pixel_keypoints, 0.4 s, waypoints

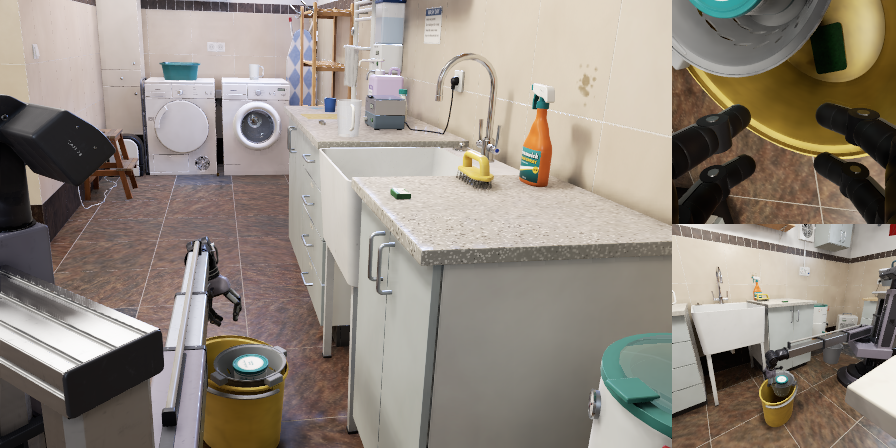R -354 305 1964, 29 91 29, -96 29 6, 40, tips 18 -28 147, 18 28 146, -18 28 147, -18 -28 146. Camera 1251, 3 -96 -29

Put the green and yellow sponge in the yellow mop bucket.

R378576495401621496381629496t500500500i500500500m500501500r500500500
